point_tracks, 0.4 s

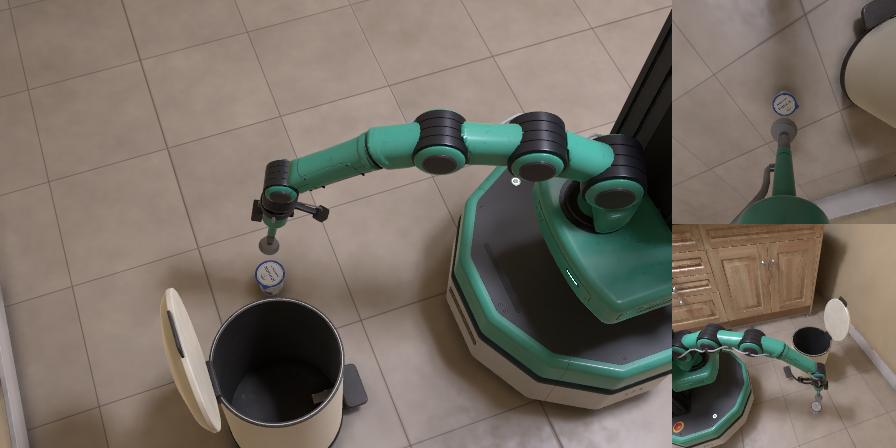R -143 47 1820, -16 46 87, -8 88 -48, 40. Camera 1823, 0 -48 -88
0: (273.4, 218.7, 1.716)
1: (269.7, 232.4, 1.835)
2: (266.4, 257.3, 1.806)

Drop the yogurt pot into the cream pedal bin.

0: (273.6, 221.2, 1.725)
1: (269.8, 234.7, 1.844)
2: (266.6, 259.5, 1.815)
